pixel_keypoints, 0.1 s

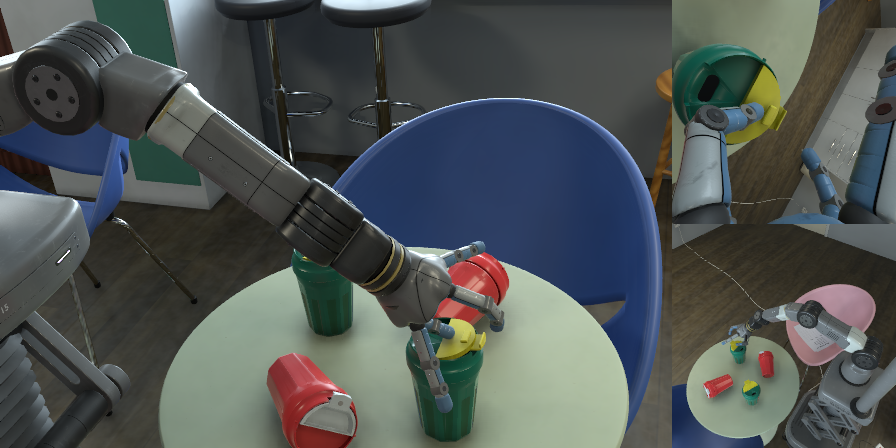R 147 114 914, 71 51 48, 65 -22 -73, 54, tips 0 -33 123, 96 0 108, 0 34 123, -96 0 108. Camera 1462, -9 -86 -51

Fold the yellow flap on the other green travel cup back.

R550545486578638515678609456t500445490i500500500m500537500r500500500
